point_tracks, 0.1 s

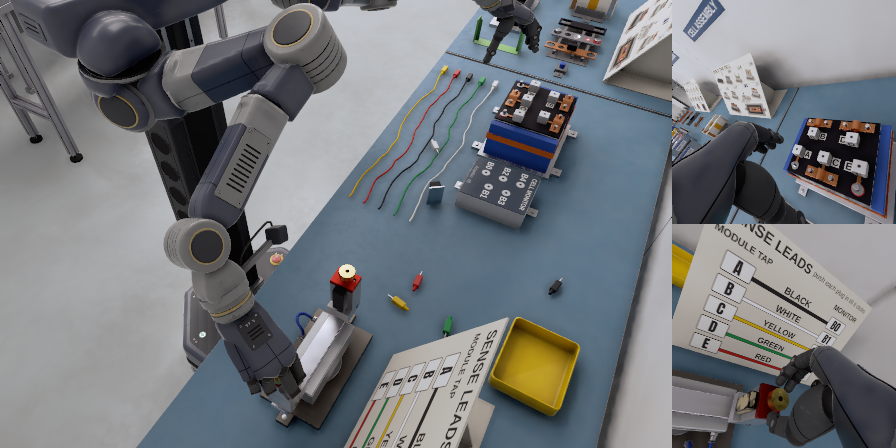R -85 215 771, 1 64 77, 67 57 -48, 33, tips 16 23 124, 23 71 126, 6 70 125, -10 41 66, -21 40 59. L 396 -389 1201, 8 67 74, -95 27 -15, 96, tips 15 12 123, 21 -106 124, 4 -106 125, -13 -107 122, -28 -104 102. Base. Camera 902, -1 -64 -76
0: (268.2, 330.7, 0.679)
1: (265.7, 358.4, 0.784)
2: (288.1, 383.8, 0.758)
3: (0.016, 0.023, 0.124)
4: (0.023, 0.071, 0.126)
5: (0.006, 0.070, 0.125)
6: (-0.010, 0.041, 0.066)
7: (-0.021, 0.040, 0.059)
10: (519.4, -0.8, 1.113)
11: (486.8, 57.1, 1.193)
12: (533.0, 45.5, 1.210)
13: (0.015, 0.012, 0.123)
14: (0.021, -0.106, 0.124)
15: (0.004, -0.106, 0.125)
16: (-0.013, -0.107, 0.122)
17: (-0.028, -0.104, 0.102)
base: (0.000, 0.000, 0.000)

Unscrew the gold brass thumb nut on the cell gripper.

0: (269.4, 330.5, 0.679)
1: (271.3, 355.2, 0.787)
2: (282.9, 386.8, 0.756)
3: (0.015, 0.023, 0.124)
7: (-0.021, 0.039, 0.060)
10: (519.4, -0.7, 1.113)
11: (486.8, 57.2, 1.193)
12: (533.0, 45.6, 1.210)
